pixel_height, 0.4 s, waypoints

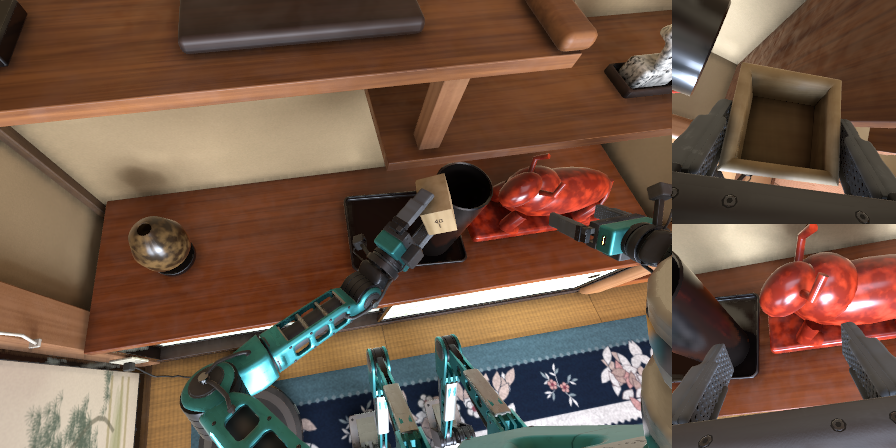R 514 610 324, -14 68 72, 98 0 19, 94. L 195 578 319, 65 -26 72, -43 -90 7, 86. Camera 944, 2 90 44, 100 -2 0

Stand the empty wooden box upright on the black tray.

R578215334 L410233290513475541490
